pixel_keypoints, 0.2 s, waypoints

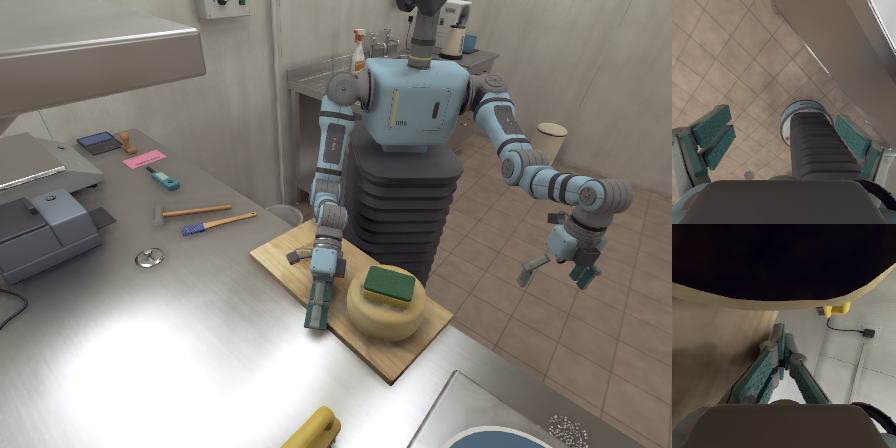R -42 201 721, -14 93 -35, -2 -35 -93, 0. L 468 130 767, -5 78 62, -100 1 -10, 120. Camera 639, 5 -78 -62

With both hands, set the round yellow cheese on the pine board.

R489554494480640499478638491 L737527500681589500741586500
